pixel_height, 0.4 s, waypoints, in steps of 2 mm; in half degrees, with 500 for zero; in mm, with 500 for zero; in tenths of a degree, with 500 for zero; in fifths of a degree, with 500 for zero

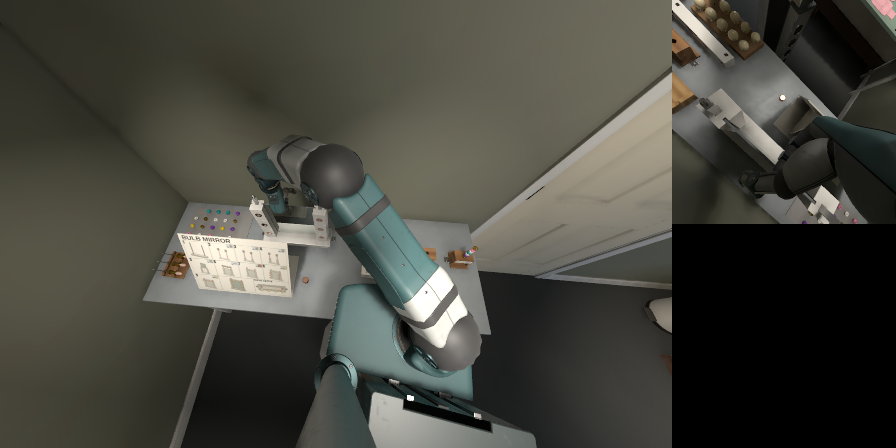R -190 709 473, 4 80 60, -6 60 -80, 12, tips 47 11 121, 20 38 112, 6 39 88. Base. Head 12 62. Camera 1028, 0 88 47, 100 0 0

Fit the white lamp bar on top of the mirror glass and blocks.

R288198159500505499499t507500498i500500500m500499508 B500500500
